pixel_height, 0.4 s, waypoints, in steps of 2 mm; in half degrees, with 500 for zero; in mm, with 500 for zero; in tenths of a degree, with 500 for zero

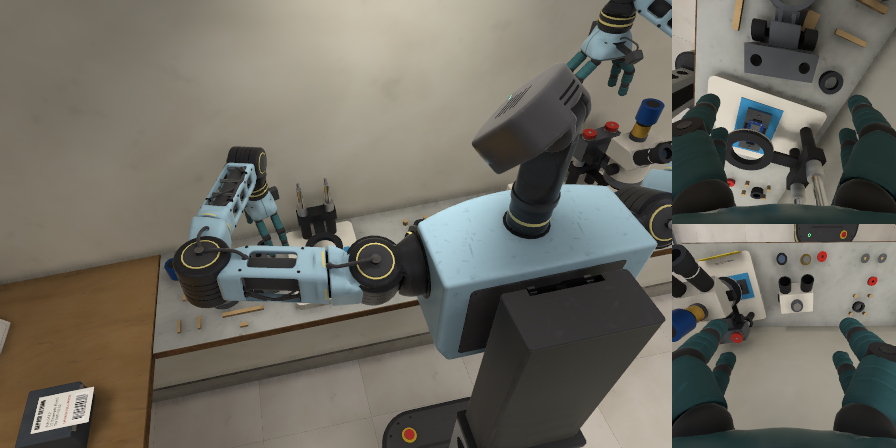R 484 584 883, 0 100 0, -98 0 -19, 101, tips 18 -59 131, 19 59 131, -19 59 131, -19 -59 131. L -235 864 788, 1 100 0, -51 1 86, 112, tips 19 66 131, 19 -66 131, -19 -66 131, -19 66 131. Base. Camera 1875, -6 73 68, 100 8 0

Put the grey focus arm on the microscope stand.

R590089645t500499500i500500500m500500500r500500501 L259256472500516501500t500500500i500500500m500501500r500500500 B500500500
